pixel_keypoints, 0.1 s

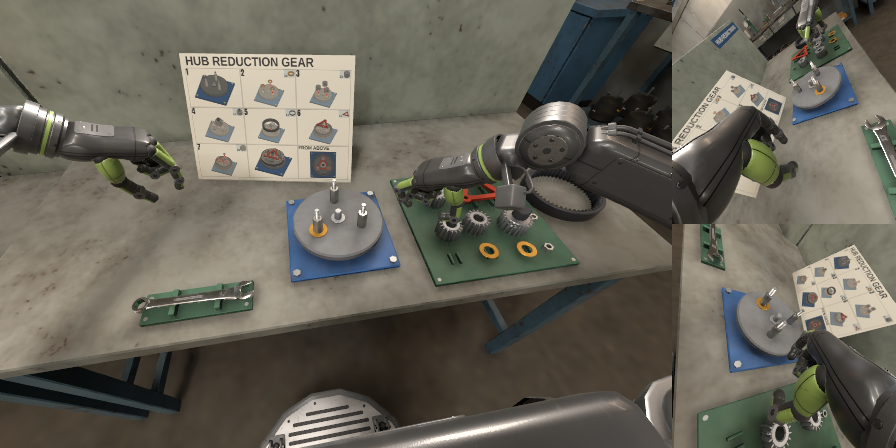R 165 -20 510, 0 61 79, -87 -40 30, 31, tips 16 15 107, 16 78 108, 6 44 74, -10 40 66, -21 39 60. L -293 -59 462, 15 56 81, -86 49 -18, 17, tips 15 -24 124, 15 -69 125, 6 -44 75, -10 -40 66, -22 -39 60. Base. Head -9 50. Camera 489, 0 -64 -77

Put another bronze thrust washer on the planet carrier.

R644422501631498506605483505t500500500i500500500m500500499r500500500l500500500 L270359500317456499341439501t500500500i500500500m500500500l501500500 B500500500
